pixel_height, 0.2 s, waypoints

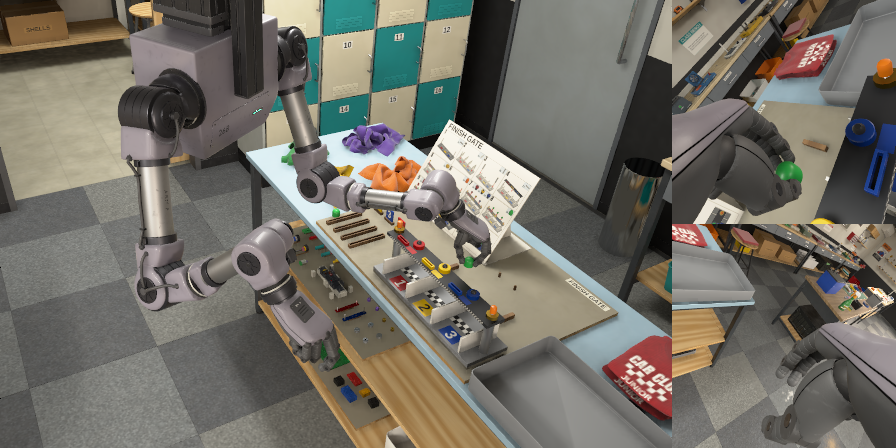R -7 879 853, 0 100 0, 86 0 -51, 43, tips 15 18 124, 23 76 125, 5 76 125, -11 40 65, -27 38 59. L 386 1016 1335, 0 100 0, -99 0 12, 17, tips 15 -31 124, 22 -62 125, 5 -63 125, -12 -43 56, -28 -40 51. Base. Camera 1203, 2 57 82, 100 -4 0

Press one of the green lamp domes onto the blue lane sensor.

R311354324500500500499t500500500i500501500m500500500r500500500l500500500 L472271193498546499485t503475491i499512496m500511495r500501500l500500500
